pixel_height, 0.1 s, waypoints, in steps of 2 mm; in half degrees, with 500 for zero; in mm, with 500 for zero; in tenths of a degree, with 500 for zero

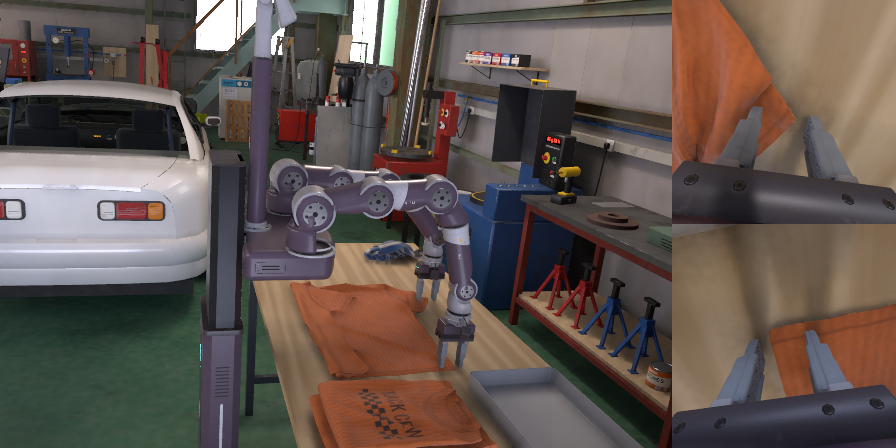R 377 815 1573, -4 100 -1, -97 -4 -24, 45. L 376 812 2045, -4 100 -2, 97 4 23, 46. Base. Camera 1654, 2 27 96, 100 -7 0

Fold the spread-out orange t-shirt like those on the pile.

R449363417 L425297418 B500500500
